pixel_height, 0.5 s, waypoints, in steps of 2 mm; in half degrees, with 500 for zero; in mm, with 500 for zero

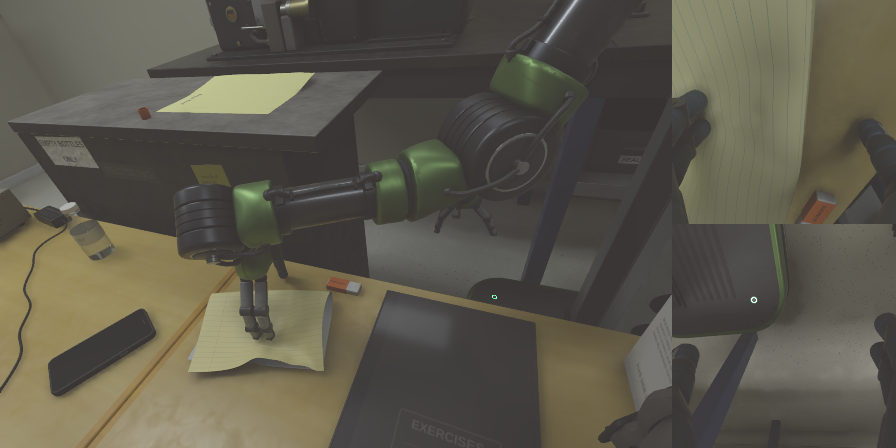R 286 631 745, 13 99 3, -90 10 43, 126, tips 0 -75 146, 12 74 147, -12 74 147. L -167 439 380, 0 100 0, 13 0 99, 112, tips 0 65 146, 12 -64 147, -12 -64 147. Camera 1219, -8 60 79, 99 13 0

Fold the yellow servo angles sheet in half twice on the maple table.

R463228294 L272302388501500500493t500495499i500504499m500503499
